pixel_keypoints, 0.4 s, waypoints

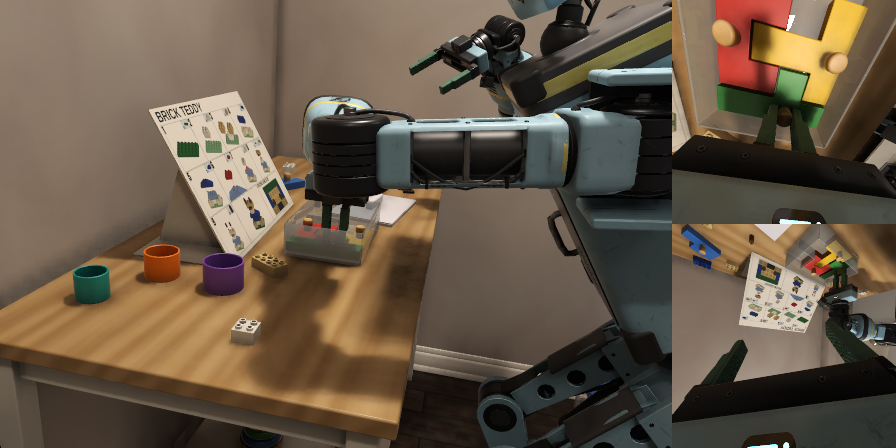R 210 -327 1236, -84 52 -13, 44 54 -72, 110. L -3 25 1038, -7 94 32, 97 14 -19, 19. Base. Camera 395, 7 -95 -32

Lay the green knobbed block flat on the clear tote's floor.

R635243500 L502431502502524503491521500 B500500500
